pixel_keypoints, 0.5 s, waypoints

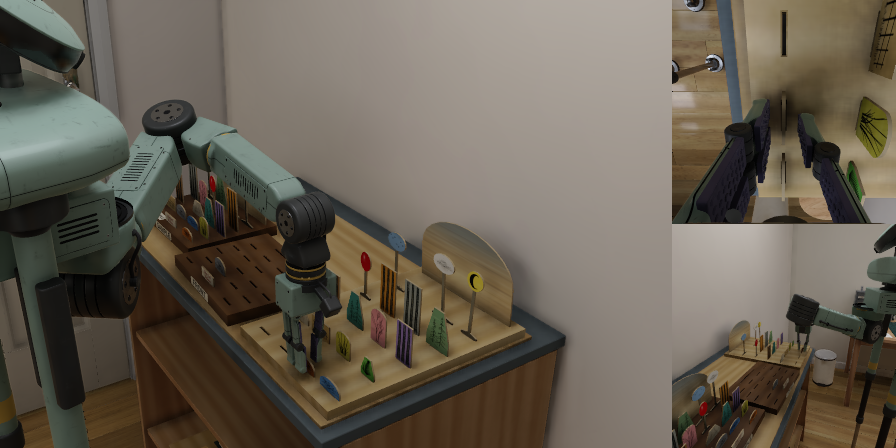R -48 213 1269, -1 91 42, 83 -23 51, 24. Base. Camera 784, 1 -91 -42

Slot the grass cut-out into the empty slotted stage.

R469605503464702508475695498 B500500500
